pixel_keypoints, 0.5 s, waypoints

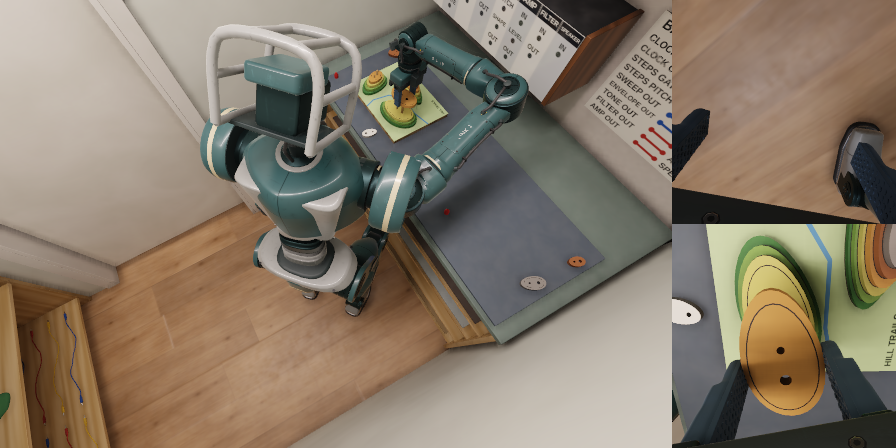R 221 -408 1063, 9 38 92, 75 -63 19, 57. L -299 -48 1602, 8 37 92, 93 31 -20, 110. Base. Camera 1773, -8 -38 -92

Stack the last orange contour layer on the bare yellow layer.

R569264510558318510571300509 L431468500450490500426478500
